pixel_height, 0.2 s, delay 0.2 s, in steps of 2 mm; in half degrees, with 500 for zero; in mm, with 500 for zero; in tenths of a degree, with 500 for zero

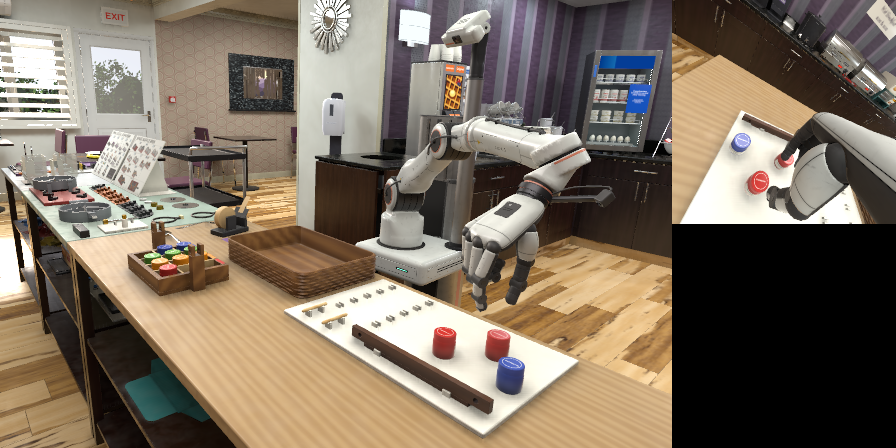R 312 339 789, 0 100 1, -90 0 -43, 31, tips 21 30 176, 22 103 178, 9 61 105, -14 57 94, -30 56 85. Base. Camera 1248, 1 25 97, 100 -3 0

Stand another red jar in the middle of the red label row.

R501317436499500499499t501500500i500500500m500500500r500500499l500500500 B500500500
